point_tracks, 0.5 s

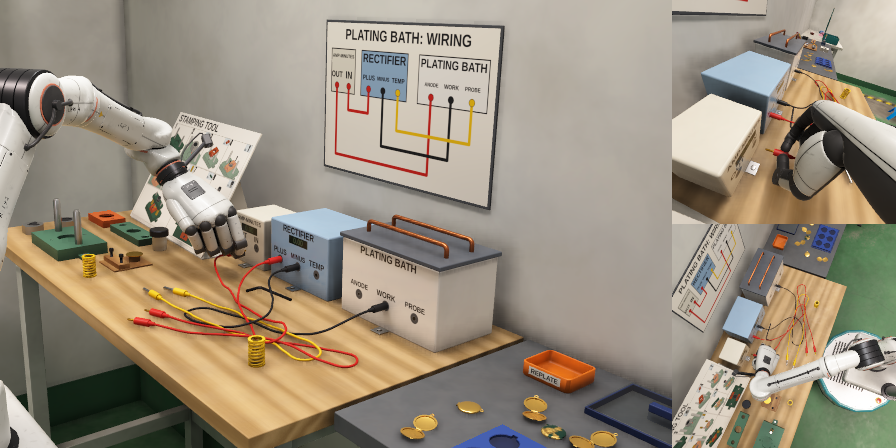R -213 67 1589, 27 85 46, 60 23 -76, 0, tips 25 52 155, 26 78 157, 9 65 87, -14 62 78, -32 60 71. Base. Camera 1323, 2 -96 -26
0: (211.1, 205.7, 1.534)
1: (228.7, 254.7, 1.597)
2: (233.6, 257.2, 1.581)
3: (0.025, 0.052, 0.155)
4: (0.026, 0.078, 0.157)
5: (0.009, 0.065, 0.087)
6: (-0.014, 0.062, 0.078)
7: (-0.032, 0.060, 0.071)
base: (0.000, 0.000, 0.000)

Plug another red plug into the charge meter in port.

0: (217.3, 204.9, 1.544)
1: (235.7, 253.4, 1.607)
2: (240.4, 256.0, 1.591)
3: (0.025, 0.064, 0.149)
4: (0.028, 0.066, 0.151)
5: (0.009, 0.065, 0.088)
6: (-0.014, 0.062, 0.079)
7: (-0.031, 0.060, 0.071)
